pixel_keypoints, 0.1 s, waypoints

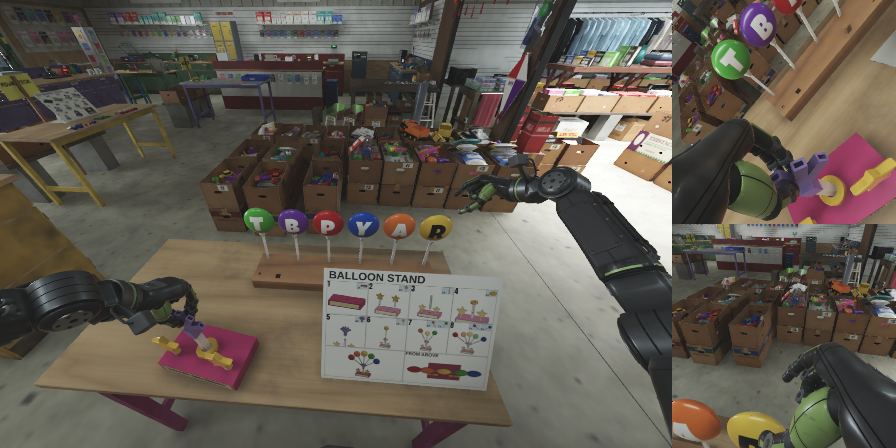R 361 -66 666, -57 48 67, 19 -71 67, 40, tips 16 9 124, 15 84 125, 6 43 74, -10 41 66, -22 39 59. L -341 209 515, -6 80 59, -32 55 -77, 7, tips 15 -35 124, 24 -57 125, 6 -57 125, -10 -43 56, -22 -42 51. Base. Camera 698, 0 -78 -63

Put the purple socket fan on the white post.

R666426499625477495621454504t500499500i500500500m500500499r500500500l501500499 L329589510346645514353634504t502489497i498506498m500505498r500501500l501500500 B500499500
